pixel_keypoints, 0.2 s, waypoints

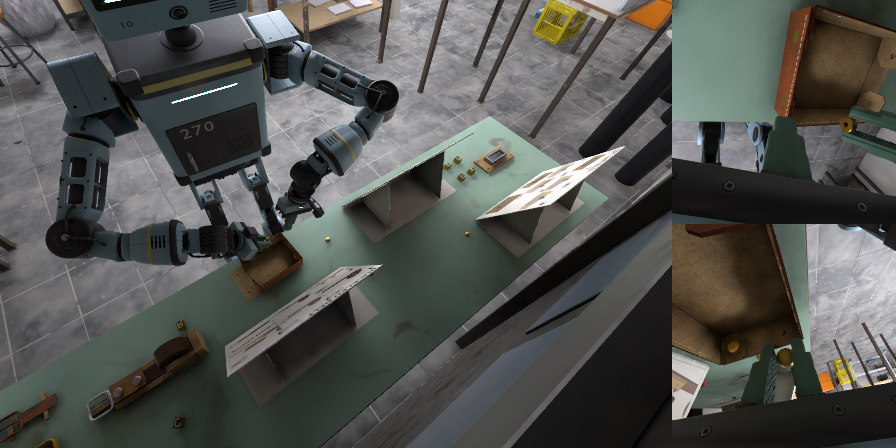R -225 55 1043, 45 6 89, -59 -73 35, 17. L -157 7 1078, -34 69 64, -73 24 -64, 0. Base. Camera 1795, 3 -55 -83

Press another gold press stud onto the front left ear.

R406525515434530516431523510 L461461500 B500500500
